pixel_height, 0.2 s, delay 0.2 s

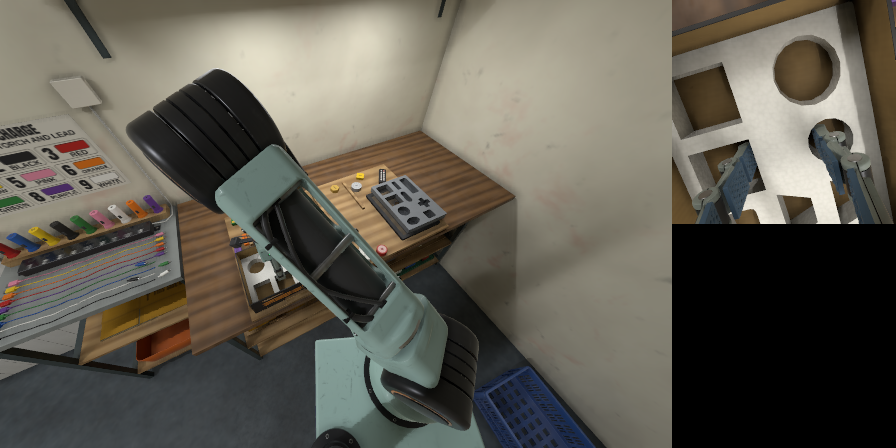R -196 677 360, 0 100 0, -44 0 90, 61. Base. Camera 723, 0 78 63, 100 0 0

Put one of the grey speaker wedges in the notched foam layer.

R276264058500500500503
